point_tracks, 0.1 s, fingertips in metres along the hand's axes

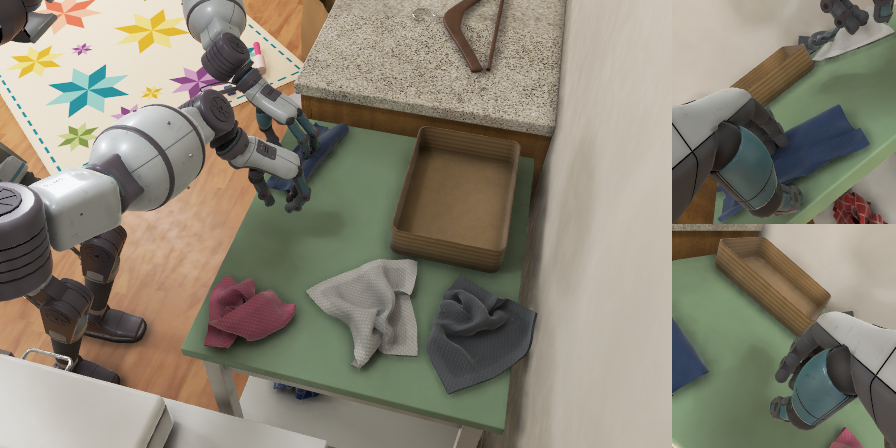R -113 -51 1324, 1 65 76, 100 4 -4, 21, tips 22 37 153, 30 78 155, 6 79 154. L -104 -176 1531, 23 72 66, -86 -17 49, 58, tips 21 -21 153, 29 -100 154, 6 -99 154. Camera 1079, -1 -65 -76
0: (274.3, 154.3, 1.233)
1: (268.8, 197.4, 1.325)
2: (288.9, 198.2, 1.323)
3 thumb: (0.022, 0.037, 0.153)
4 index: (0.030, 0.078, 0.155)
5 middle: (0.006, 0.079, 0.154)
10: (275.4, 104.4, 1.452)
11: (276.6, 145.7, 1.550)
12: (304.3, 149.5, 1.512)
13 thumb: (0.021, -0.021, 0.153)
14 index: (0.029, -0.100, 0.154)
15 middle: (0.006, -0.099, 0.154)

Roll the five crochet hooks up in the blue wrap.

0: (274.5, 154.4, 1.233)
1: (268.9, 197.5, 1.325)
2: (289.0, 198.3, 1.323)
4 index: (0.030, 0.079, 0.155)
10: (275.8, 105.0, 1.453)
11: (276.8, 146.2, 1.551)
12: (304.4, 150.0, 1.513)
14 index: (0.030, -0.097, 0.154)
15 middle: (0.006, -0.098, 0.154)
